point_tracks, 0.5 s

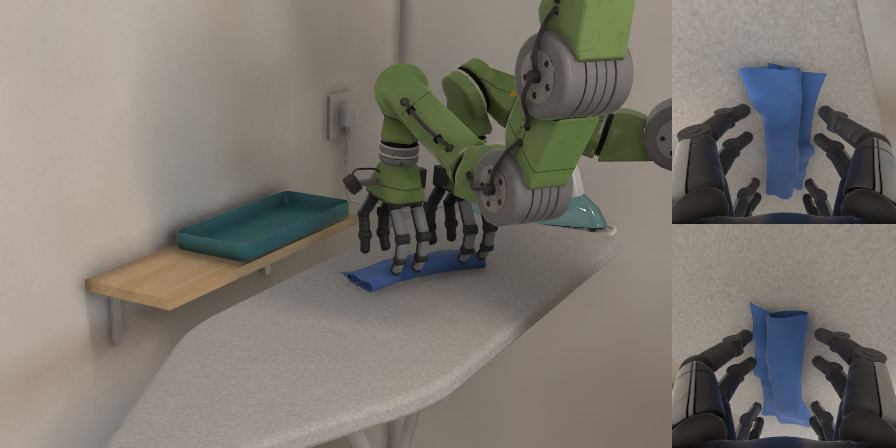R 192 32 1782, -6 94 34, 47 33 -82, 69, tips 19 -42 147, 18 42 147, -18 42 147, -18 -42 147. L 84 46 1725, -6 94 34, -47 -33 82, 76, tips 19 46 147, 18 -46 146, -18 -46 147, -18 46 146. Base. Camera 510, 1 -96 -27
0: (463.1, 171.1, 1.740)
1: (440.7, 233.6, 1.818)
2: (471.7, 252.8, 1.745)
3: (0.019, -0.042, 0.147)
4: (0.018, 0.042, 0.147)
5: (-0.018, 0.042, 0.147)
6: (-0.018, -0.042, 0.147)
10: (395.7, 179.0, 1.684)
11: (374.1, 242.5, 1.764)
12: (405.8, 264.3, 1.686)
13: (0.019, 0.046, 0.147)
14: (0.018, -0.046, 0.146)
15: (-0.018, -0.046, 0.147)
16: (-0.018, 0.046, 0.146)
base: (0.000, 0.000, 0.000)

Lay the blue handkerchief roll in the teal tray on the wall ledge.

0: (462.9, 182.5, 1.744)
1: (440.7, 244.4, 1.822)
2: (471.4, 264.0, 1.749)
3: (0.019, -0.043, 0.147)
4: (0.018, 0.043, 0.146)
5: (-0.018, 0.043, 0.147)
10: (394.9, 190.1, 1.688)
11: (373.5, 252.6, 1.769)
12: (405.0, 275.2, 1.690)
